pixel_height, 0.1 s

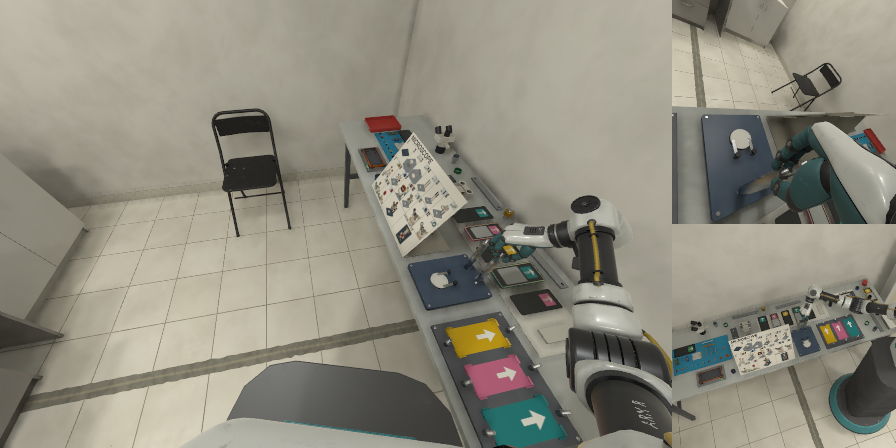R 473 599 389, -4 100 4, -83 -5 56, 10, tips 15 32 124, 25 55 126, 6 59 126, -10 43 56, -22 42 51. Base. Camera 783, 0 76 65, 100 0 0

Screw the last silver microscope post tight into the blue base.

R499256180500500500490t502520493i497490496m500488494r501500500l500500500 B500500500
